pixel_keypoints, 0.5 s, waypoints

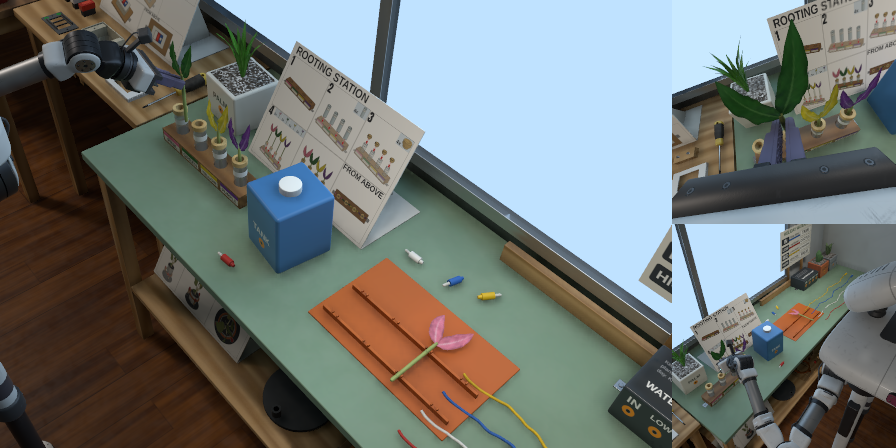R -349 -311 1519, 65 11 75, 54 64 -55, 7. Base. Camera 1156, 6 -69 -72

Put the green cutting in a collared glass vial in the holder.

R310274528353292525357300528 B501499500
